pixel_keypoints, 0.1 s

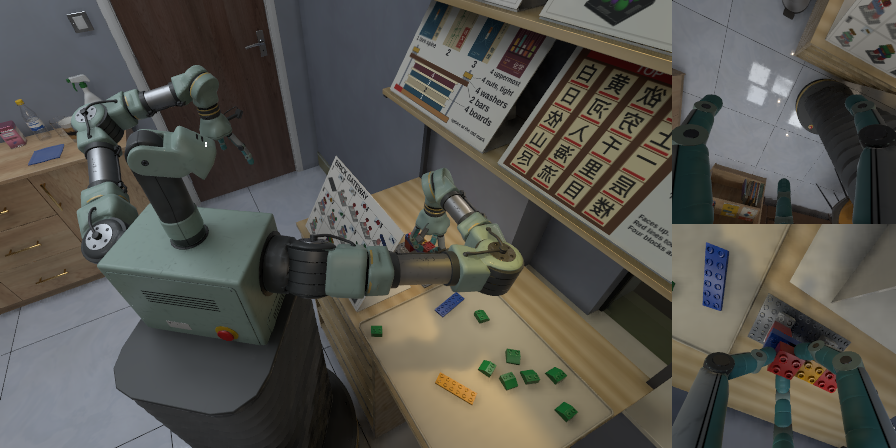R 283 70 1091, 8 72 69, -44 -60 67, 27, tips 0 -19 144, 21 10 145, -20 10 146. L -342 -202 1116, 8 71 70, 98 8 -19, 142, tips 0 82 147, 71 -41 147, -71 -41 147. Base. Camera 944, -8 -71 -70

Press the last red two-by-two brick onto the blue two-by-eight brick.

R596490501594538506588527497t500516492i470489482m530488481 L378350500414404500367400500 B500500500
